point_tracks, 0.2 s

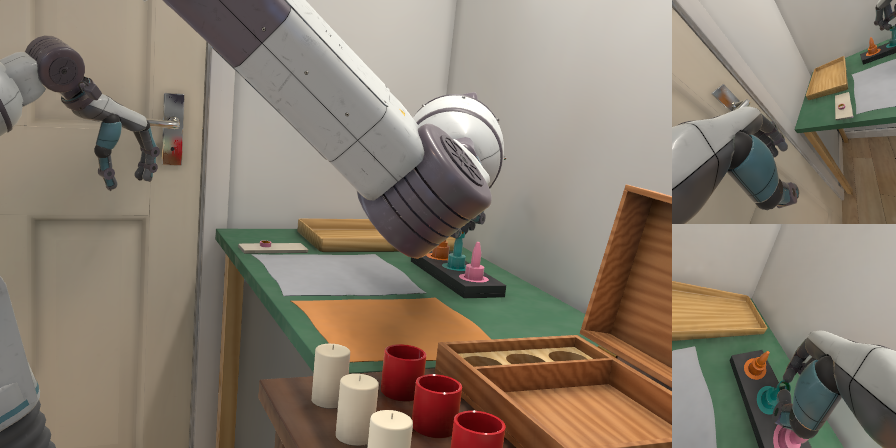R 230 23 1444, -6 97 24, 55 -17 82, 6, tips 25 38 133, 27 74 135, 8 55 78. L -396 -92 1503, 0 94 33, -60 26 -75, 58, tips 22 -19 153, 30 -97 155, 6 -97 155. Base. Camera 1198, 8 -97 -22
0: (466.9, 171.1, 1.416)
1: (457.6, 237.0, 1.433)
2: (463.6, 234.4, 1.455)
3: (0.025, 0.038, 0.133)
4: (0.027, 0.074, 0.135)
5: (0.008, 0.055, 0.078)
10: (121.3, 112.2, 1.463)
11: (110.4, 179.2, 1.473)
12: (143.2, 170.3, 1.532)
13: (0.022, -0.019, 0.153)
14: (0.030, -0.097, 0.155)
15: (0.006, -0.097, 0.155)
base: (0.000, 0.000, 0.000)

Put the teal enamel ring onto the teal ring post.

0: (465.9, 178.7, 1.419)
1: (457.4, 244.1, 1.439)
2: (462.0, 242.0, 1.455)
3: (0.027, 0.051, 0.128)
4: (0.029, 0.062, 0.129)
10: (121.4, 112.2, 1.463)
11: (110.5, 179.1, 1.473)
12: (143.3, 170.2, 1.532)
14: (0.030, -0.097, 0.154)
15: (0.006, -0.097, 0.154)
